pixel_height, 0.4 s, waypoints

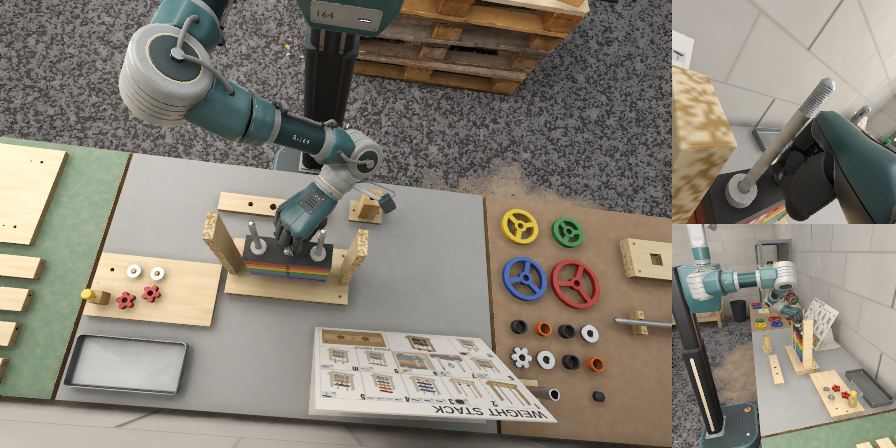R -10 694 197, -24 91 -35, -67 -42 -62, 0, tips 21 43 80, 18 43 123, 6 43 74, -10 40 66, -22 39 60. Base. Camera 933, 10 93 34, 99 -10 0

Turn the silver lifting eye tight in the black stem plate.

R293245265500500500500t500501500i499506502m500500500r500500501l500500500 B500500500
